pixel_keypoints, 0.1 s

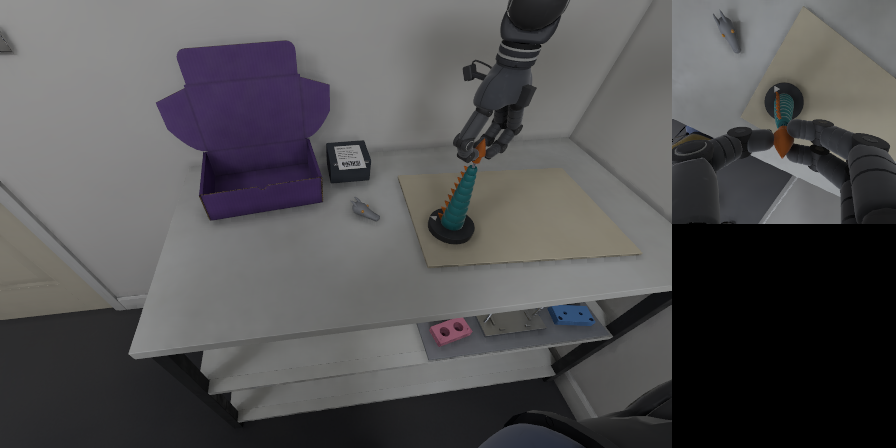R 292 -142 637, 0 69 72, 84 -39 38, 12, tips 0 -22 159, 15 13 160, -15 13 160. Base. Camera 595, 0 -69 -73

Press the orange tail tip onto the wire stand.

R661311503636398506643394498t500505497i500495498m500495498 B500500500
